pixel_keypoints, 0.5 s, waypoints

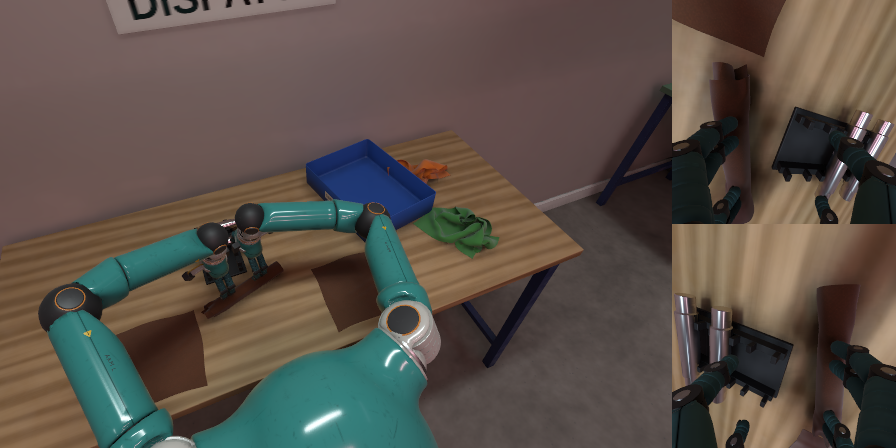R -253 98 1164, -23 48 85, 62 74 -25, 101, tips 0 -59 146, 12 59 146, -12 58 146. L -330 144 1118, -23 48 85, -63 -74 25, 100, tips 0 59 146, 12 -58 147, -12 -58 147. Base. Camera 977, 1 -69 -72

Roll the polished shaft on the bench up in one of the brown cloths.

R410518508397524507419569509t500500500i500500501m500500501 L374546507365549505388597508t500500500i500500499m500502500
